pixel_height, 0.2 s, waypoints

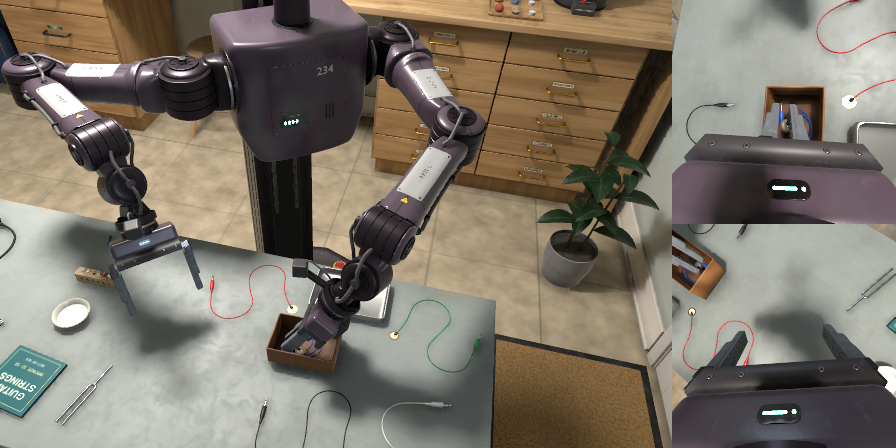R -292 744 586, 29 84 -46, -88 4 -47, 110. L -63 789 520, -60 80 -6, 22 24 94, 13. Camera 823, 1 69 72, 100 -2 0

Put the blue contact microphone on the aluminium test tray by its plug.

R165294079500500500500 L288344025500500500500
